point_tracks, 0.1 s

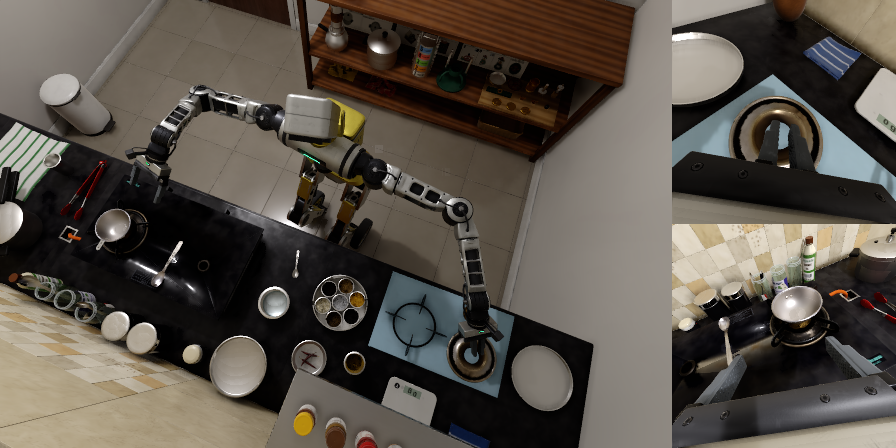R -664 -116 1188, -47 81 34, -81 -56 21, 110. L 477 429 1148, 16 90 40, -98 20 -6, 14. Base. Camera 1309, -1 -33 -94
0: (154.3, 159.4, 1.147)
1: (157.3, 199.7, 1.175)
2: (131.6, 179.7, 1.201)
10: (476.6, 322.3, 1.101)
11: (471.8, 351.4, 1.147)
12: (481.4, 349.2, 1.149)
base: (0.000, 0.000, 0.000)

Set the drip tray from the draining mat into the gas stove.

0: (154.4, 159.4, 1.146)
1: (157.5, 199.7, 1.174)
2: (131.7, 179.7, 1.201)
10: (476.6, 322.4, 1.101)
11: (471.8, 351.6, 1.147)
12: (481.4, 349.3, 1.149)
